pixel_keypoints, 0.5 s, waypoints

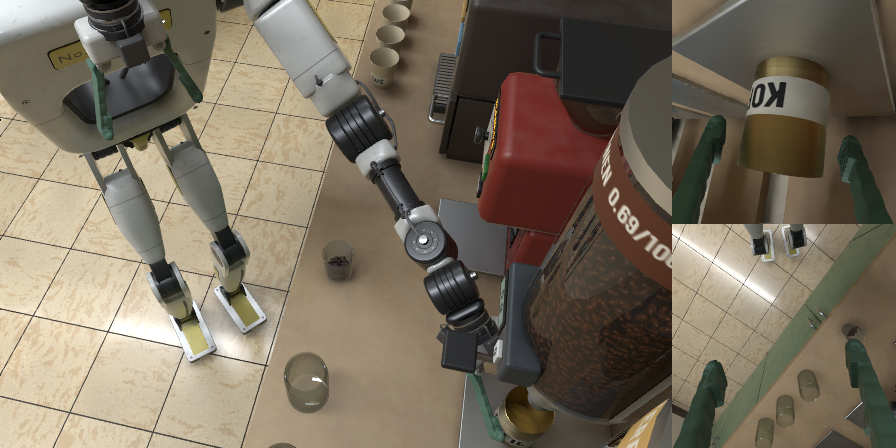R -272 -168 861, 1 56 83, 84 -45 30, 124. L 323 321 1013, 51 86 7, 80 -50 34, 118. Camera 1987, -1 -56 -83

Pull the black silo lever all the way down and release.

R291228500269357500360300500 L626636495679700488640749502
